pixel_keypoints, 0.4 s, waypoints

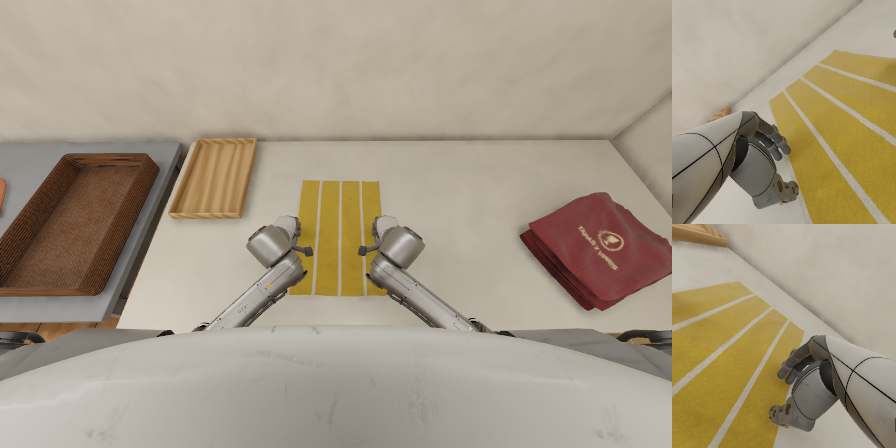R 133 54 765, 0 49 87, 2 -87 49, 40, tips 14 23 134, 25 79 136, 7 79 135, -11 80 131. L -132 56 765, 0 50 87, -2 87 -50, 40, tips 14 -23 134, 25 -79 135, 6 -79 135, -11 -79 131. Base. Head 0 60. Camera 740, 0 -49 -87

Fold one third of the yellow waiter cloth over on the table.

R546507538540548531539519536t500500500i500500500r500500500 L454505539459545533462517536t500501500i500499500m500500501r500500500 B500500500 E500500
